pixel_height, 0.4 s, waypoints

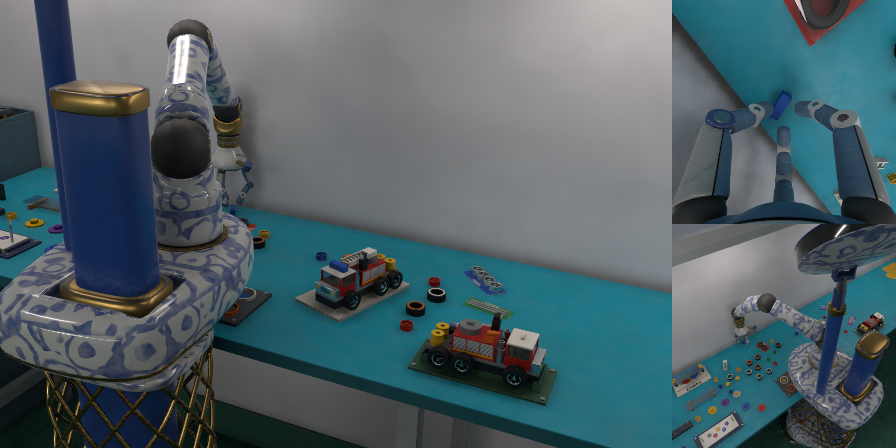R -264 720 1880, 0 100 0, -99 0 -14, 30, tips 0 -23 147, 20 12 147, -20 11 147. Base. Camera 757, 1 39 92, 100 -2 0

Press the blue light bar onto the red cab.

R230205017500500500499i500500500m500500500
